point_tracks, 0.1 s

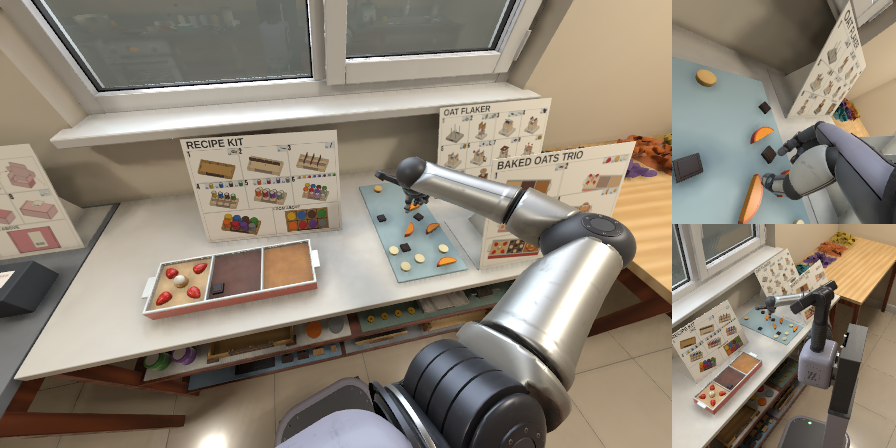R 231 -54 682, -1 66 75, 74 -50 45, 17, tips 12 19 104, 13 60 106, 5 37 62, -8 34 55. Base. Head -26 49. Camera 568, 0 -65 -76
0: (422.8, 172.9, 0.592)
1: (407.2, 208.3, 0.674)
2: (414.4, 202.6, 0.691)
3: (0.012, 0.019, 0.104)
4: (0.013, 0.060, 0.106)
5: (0.005, 0.037, 0.062)
6: (-0.008, 0.034, 0.055)
base: (0.000, 0.000, 0.000)
head: (-0.446, 0.857)

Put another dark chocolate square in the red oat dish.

0: (431.1, 176.7, 0.620)
1: (415.0, 209.9, 0.703)
2: (422.5, 204.8, 0.718)
5: (0.005, 0.037, 0.061)
6: (-0.008, 0.033, 0.054)
head: (-0.447, 0.857)
